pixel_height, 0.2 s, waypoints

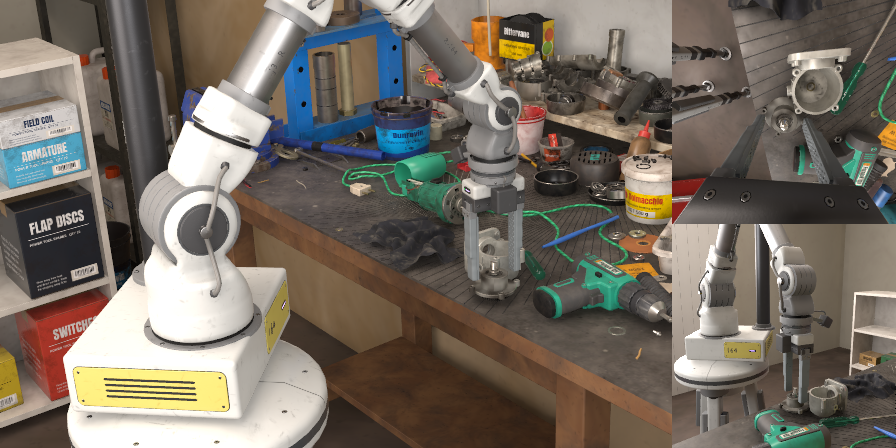R 186 668 1425, 0 100 0, 93 0 36, 56. Camera 716, -3 38 92, 100 7 0

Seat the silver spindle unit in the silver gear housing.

R493272037500500500500
